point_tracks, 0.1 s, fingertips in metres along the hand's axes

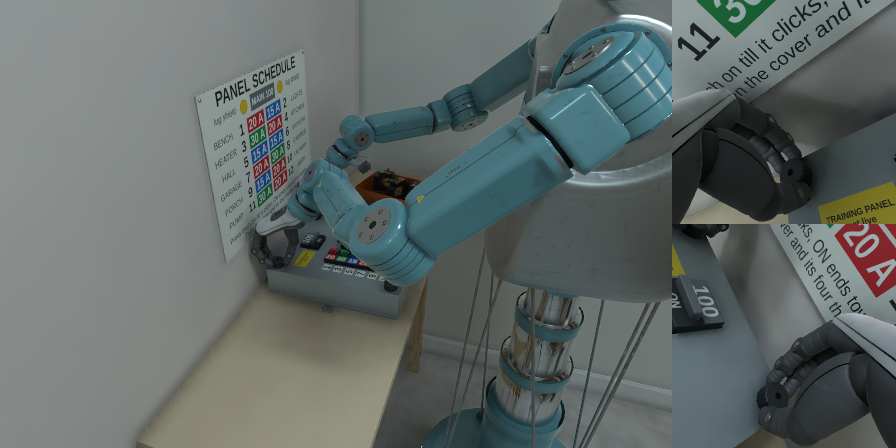R -50 -29 1142, 1 85 52, -98 11 -16, 18, tips 14 30 123, 24 63 125, 6 62 125. L -123 75 972, 0 85 52, 100 4 -6, 19, tips 15 -29 124, 24 -63 125, 6 -63 124. Base. Camera 631, -3 -86 -51
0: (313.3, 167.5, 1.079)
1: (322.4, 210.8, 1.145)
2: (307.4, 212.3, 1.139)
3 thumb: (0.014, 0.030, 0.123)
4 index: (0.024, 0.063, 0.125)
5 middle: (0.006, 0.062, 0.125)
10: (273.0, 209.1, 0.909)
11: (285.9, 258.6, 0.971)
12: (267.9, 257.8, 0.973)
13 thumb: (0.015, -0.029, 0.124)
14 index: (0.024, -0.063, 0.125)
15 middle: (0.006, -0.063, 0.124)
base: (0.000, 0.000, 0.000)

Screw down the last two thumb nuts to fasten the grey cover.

0: (313.5, 167.7, 1.078)
1: (319.0, 212.3, 1.138)
2: (310.3, 211.1, 1.143)
3 thumb: (0.017, 0.045, 0.119)
4 index: (0.023, 0.053, 0.122)
5 middle: (0.006, 0.054, 0.121)
10: (272.4, 208.7, 0.909)
11: (281.0, 259.3, 0.967)
12: (272.0, 256.1, 0.977)
13 thumb: (0.016, -0.040, 0.121)
14 index: (0.023, -0.056, 0.122)
15 middle: (0.006, -0.059, 0.123)
